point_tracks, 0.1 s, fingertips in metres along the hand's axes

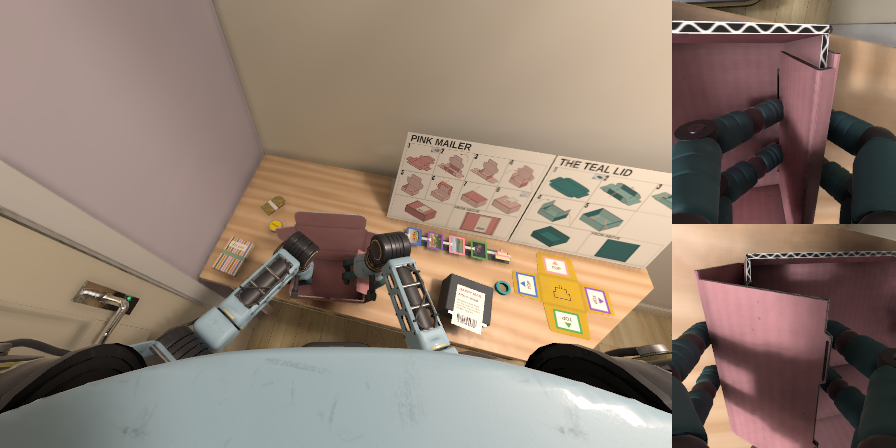R 65 156 720, -23 47 85, -97 -18 -16, 71, tips 18 -55 131, 19 32 131, -19 31 131, -19 -56 131. L -122 167 773, -18 48 86, -98 -15 -12, 3, tips 19 13 129, 19 -6 127, -19 -7 127, -19 13 128. Base. Head 0 60. Camera 775, 0 -50 -86
0: (372.1, 262.4, 0.618)
1: (371.9, 278.4, 0.728)
2: (342.4, 273.8, 0.713)
3 thumb: (0.018, -0.055, 0.131)
4 index: (0.019, 0.032, 0.131)
5 middle: (-0.019, 0.031, 0.131)
6 ring: (-0.019, -0.056, 0.131)
10: (298.0, 263.1, 0.670)
11: (292.4, 275.7, 0.771)
12: (299.9, 276.6, 0.774)
13 thumb: (0.019, 0.013, 0.129)
14 index: (0.019, -0.006, 0.127)
15 middle: (-0.019, -0.007, 0.127)
16 ring: (-0.019, 0.013, 0.128)
base: (0.000, 0.000, 0.000)
head: (0.000, 1.046)

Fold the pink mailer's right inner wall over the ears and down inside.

0: (363.3, 262.8, 0.629)
1: (371.8, 278.5, 0.733)
2: (343.2, 275.9, 0.733)
3 thumb: (0.018, -0.054, 0.131)
4 index: (0.019, 0.027, 0.131)
5 middle: (-0.019, 0.026, 0.131)
6 ring: (-0.019, -0.055, 0.131)
10: (297.6, 264.3, 0.677)
11: (292.8, 276.9, 0.779)
12: (299.1, 277.7, 0.781)
13 thumb: (0.019, 0.003, 0.125)
14 index: (0.019, 0.005, 0.122)
15 middle: (-0.019, 0.004, 0.122)
16 ring: (-0.019, -0.004, 0.122)
